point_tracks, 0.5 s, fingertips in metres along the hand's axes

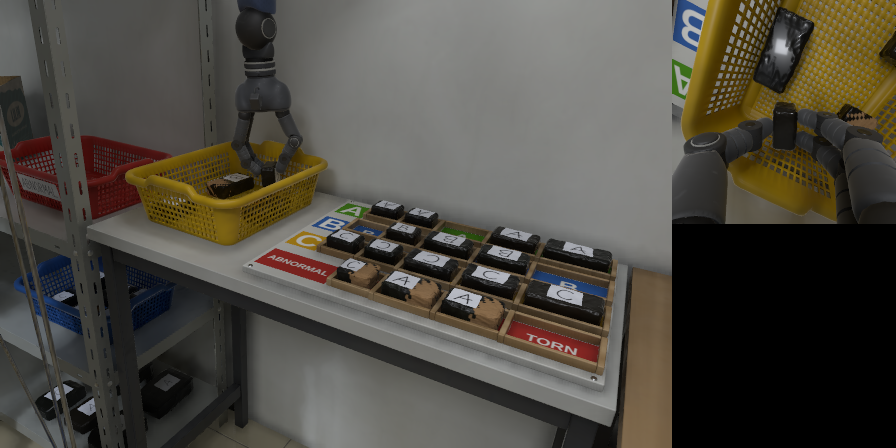R -138 -124 1089, 5 92 39, -99 0 12, 26, tips 0 -24 177, 15 24 178, -15 24 178. Base. Camera 398, 5 -92 -39
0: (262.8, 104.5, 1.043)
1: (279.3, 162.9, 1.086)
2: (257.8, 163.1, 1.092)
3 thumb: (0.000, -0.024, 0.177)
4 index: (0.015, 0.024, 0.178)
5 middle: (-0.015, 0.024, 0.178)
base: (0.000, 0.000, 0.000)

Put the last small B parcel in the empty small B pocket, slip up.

0: (243.3, 105.3, 1.024)
1: (265.4, 159.9, 1.084)
2: (251.0, 164.2, 1.076)
3 thumb: (0.000, -0.016, 0.173)
4 index: (0.015, 0.017, 0.176)
5 middle: (-0.015, 0.019, 0.176)
